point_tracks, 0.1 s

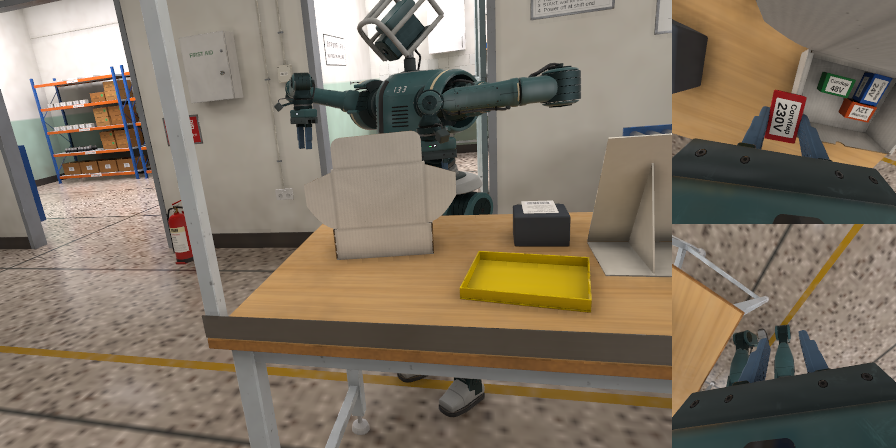R -106 -270 1596, 4 97 23, -53 -17 83, 41. L 249 -92 1170, 11 97 23, -99 8 14, 39. Base. Camera 414, -11 -95 -28
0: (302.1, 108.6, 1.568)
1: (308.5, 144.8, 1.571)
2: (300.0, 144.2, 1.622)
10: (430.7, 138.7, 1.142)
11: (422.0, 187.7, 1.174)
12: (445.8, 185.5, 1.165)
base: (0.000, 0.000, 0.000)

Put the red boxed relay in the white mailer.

0: (302.1, 108.7, 1.569)
1: (308.5, 144.9, 1.571)
2: (300.0, 144.3, 1.622)
10: (408.9, 143.7, 1.173)
11: (402.9, 191.9, 1.191)
12: (422.3, 190.1, 1.184)
